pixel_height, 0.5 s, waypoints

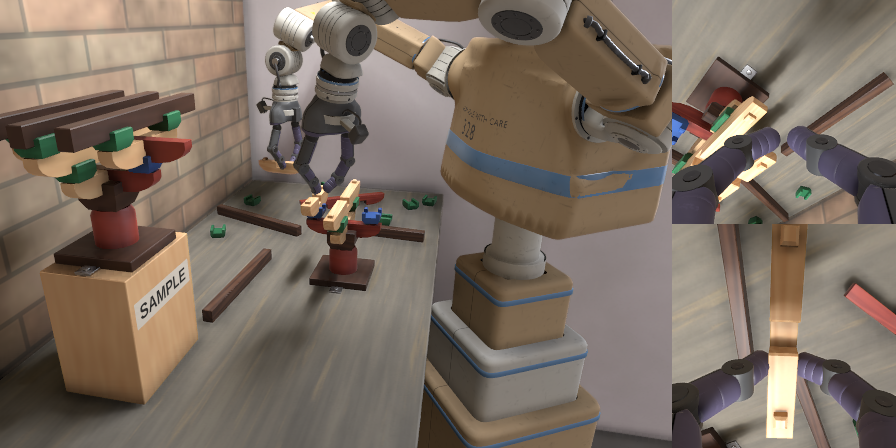R -115 332 1224, 0 100 1, 63 -1 77, 12, tips 0 -15 145, 0 13 146. L -19 251 791, -13 97 22, -86 0 -52, 4, tips 0 10 146, 0 -10 147. Base. Camera 487, 0 37 93, 100 -1 0

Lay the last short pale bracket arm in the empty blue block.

R297156185499433500489t500525487i500463476 L322183237500500500499t500500500i500500500 B500500500
